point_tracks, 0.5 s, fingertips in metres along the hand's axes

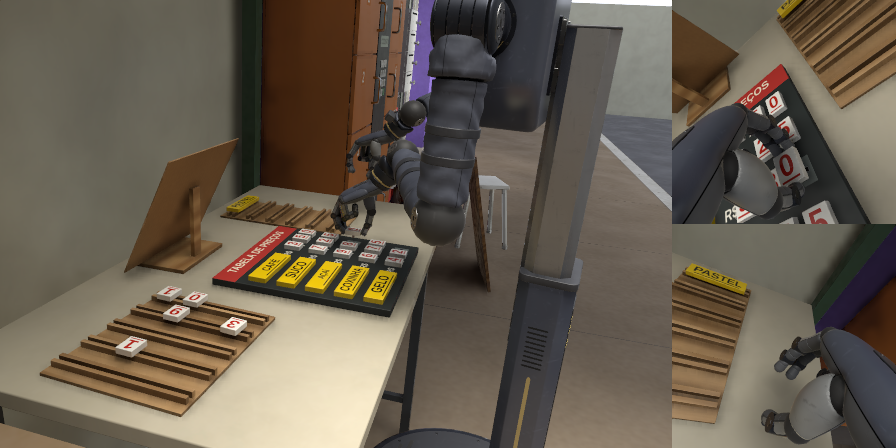R 72 -156 1626, -25 95 17, -84 -30 45, 43, tips 15 18 125, 24 75 126, 6 76 125, -10 40 66, -22 39 59. L 44 12 1355, -6 95 31, 96 14 -24, 34, tips 15 -22 124, 23 -71 126, 7 -71 125, -10 -43 56, -22 -42 51. Base. Camera 1344, 6 -95 -32
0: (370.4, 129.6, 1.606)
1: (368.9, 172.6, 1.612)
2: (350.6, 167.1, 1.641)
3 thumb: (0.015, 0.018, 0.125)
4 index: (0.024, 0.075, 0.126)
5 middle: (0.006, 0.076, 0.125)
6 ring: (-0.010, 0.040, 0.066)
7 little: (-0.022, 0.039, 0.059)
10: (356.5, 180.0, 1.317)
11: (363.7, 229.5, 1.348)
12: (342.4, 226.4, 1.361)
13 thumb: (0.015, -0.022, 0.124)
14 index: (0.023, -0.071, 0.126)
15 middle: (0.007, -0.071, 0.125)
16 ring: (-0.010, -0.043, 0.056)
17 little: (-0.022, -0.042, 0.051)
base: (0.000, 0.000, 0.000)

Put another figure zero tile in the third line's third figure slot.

0: (370.4, 129.6, 1.605)
1: (368.9, 172.7, 1.612)
2: (350.5, 167.1, 1.640)
7 little: (-0.021, 0.039, 0.060)
10: (356.4, 181.7, 1.319)
11: (360.5, 230.5, 1.352)
12: (345.3, 228.2, 1.362)
13 thumb: (0.016, -0.033, 0.122)
14 index: (0.023, -0.065, 0.125)
15 middle: (0.006, -0.065, 0.123)
16 ring: (-0.010, -0.043, 0.055)
17 little: (-0.021, -0.042, 0.051)
